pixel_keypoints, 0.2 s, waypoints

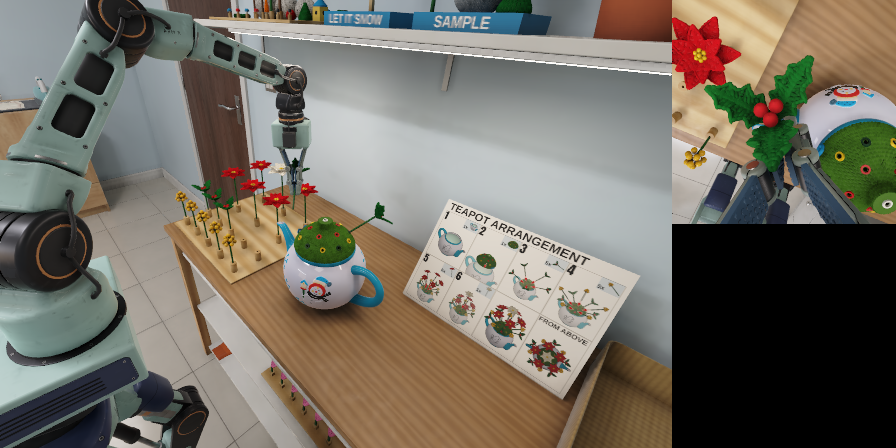R -116 -103 903, -1 87 48, 100 3 -4, 2. Base. Camera 666, 4 -84 -53

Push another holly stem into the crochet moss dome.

R470386514476449499480449496 B500500500
